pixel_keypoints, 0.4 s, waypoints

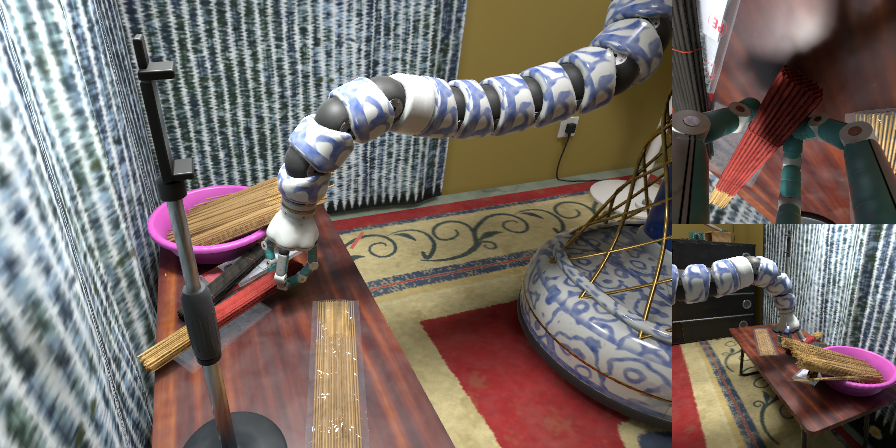R -97 103 824, -21 84 50, 70 49 -52, 23, tips 0 -31 147, 5 13 140, -6 13 141. Camera 559, -1 -85 -52

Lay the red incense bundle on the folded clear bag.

R453514523437586514448598525t500530487i487483488m514483487
